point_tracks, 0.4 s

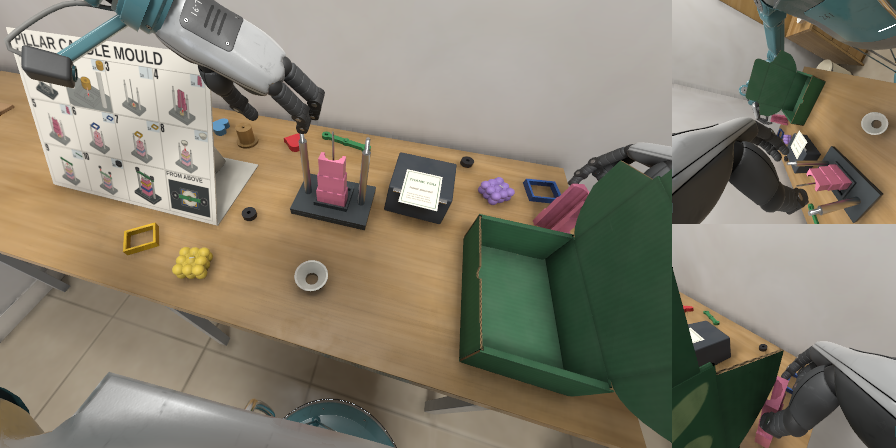R 423 -49 458, -47 50 73, 7 -80 59, 35, tips 15 13 124, 16 81 125, 6 44 74. L -73 -131 331, 13 17 98, -96 -23 16, 54, tips 15 -12 124, 21 -81 125, 4 -82 125. Base. Head 12 54. Camera 454, 0 -59 -81
0: (686.6, 143.3, 0.371)
1: (593.8, 206.3, 0.442)
2: (578.4, 182.2, 0.474)
3: (0.015, 0.013, 0.124)
4: (0.016, 0.081, 0.125)
5: (0.006, 0.044, 0.074)
10: (222.8, 30.8, 0.214)
11: (247.6, 110.4, 0.337)
12: (303.4, 120.5, 0.325)
13: (0.015, -0.012, 0.124)
14: (0.021, -0.081, 0.125)
15: (0.004, -0.082, 0.125)
base: (0.000, 0.000, 0.000)
head: (0.217, 0.939)

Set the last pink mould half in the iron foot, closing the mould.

0: (686.7, 143.2, 0.370)
1: (590.5, 200.9, 0.449)
2: (581.6, 187.0, 0.467)
3: (0.016, 0.027, 0.123)
4: (0.016, 0.066, 0.124)
5: (0.006, 0.044, 0.072)
13: (0.015, -0.013, 0.124)
14: (0.021, -0.080, 0.125)
15: (0.004, -0.081, 0.125)
